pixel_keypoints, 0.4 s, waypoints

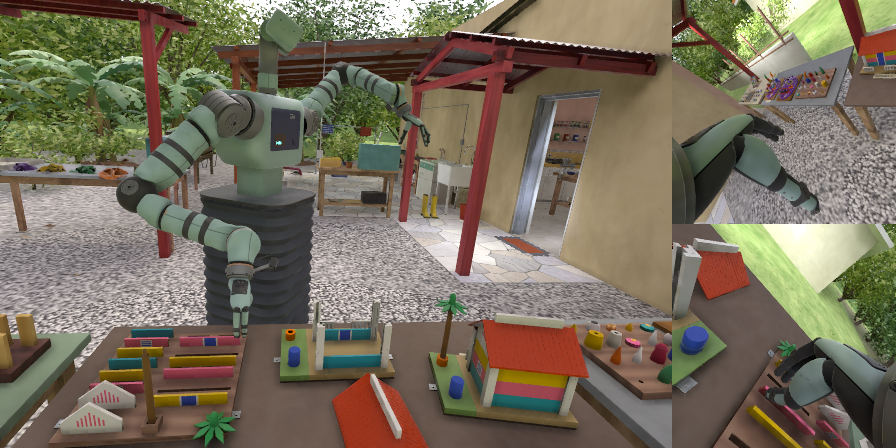R -214 242 799, -7 96 27, 12 27 -95, 18, tips 13 24 105, 18 54 106, 4 54 105. L 301 -315 1349, -6 96 27, -92 -16 35, 81, tips 13 10 103, 18 -89 104, 3 -90 105. Base. Camera 1280, 6 -96 -27

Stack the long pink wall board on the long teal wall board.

R359626461365688469359707458t500499500i500500500m500500500 L580330500 B500500500
